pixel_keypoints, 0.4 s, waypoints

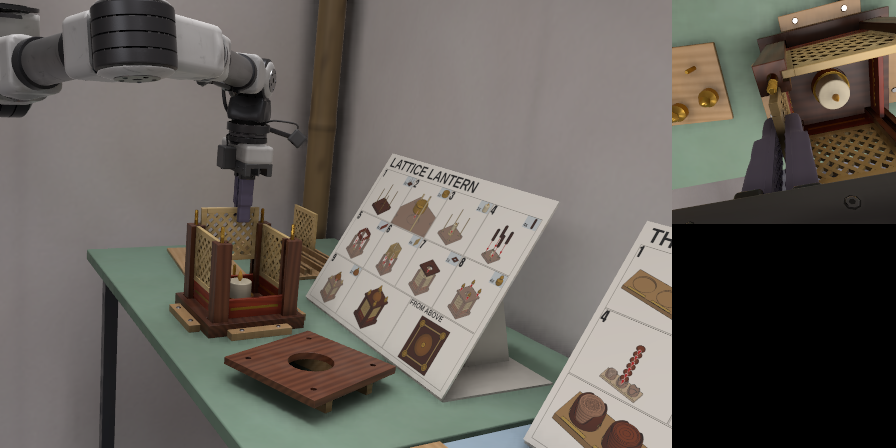R -157 -16 1232, -10 97 21, 49 23 -84, 5. Base. Camera 420, 9 -97 -22

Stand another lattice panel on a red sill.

R410403505403506504407510507 B500500500
